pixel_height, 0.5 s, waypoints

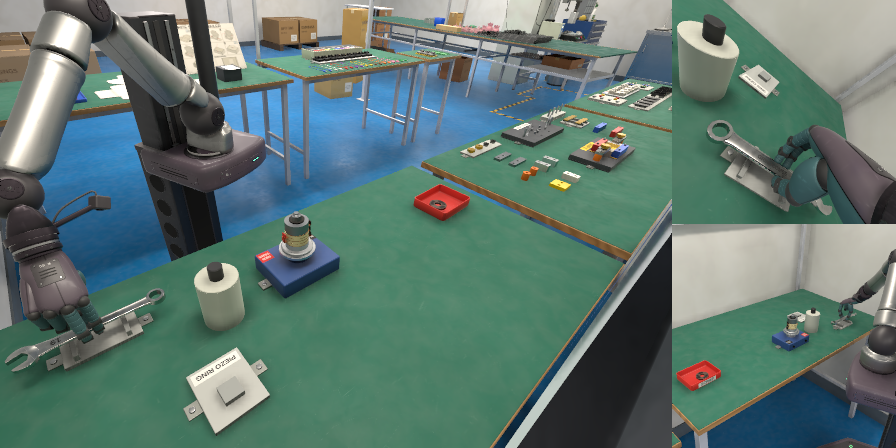R -395 493 375, 0 100 0, 65 0 -76, 15, tips 15 31 124, 24 61 125, 7 61 125, -10 43 56, -22 42 51. Base. Camera 542, 2 58 82, 100 -4 0

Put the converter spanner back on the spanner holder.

R092328037500502500485t501515496i499493498m499493497r500499500l500500500 B500500500
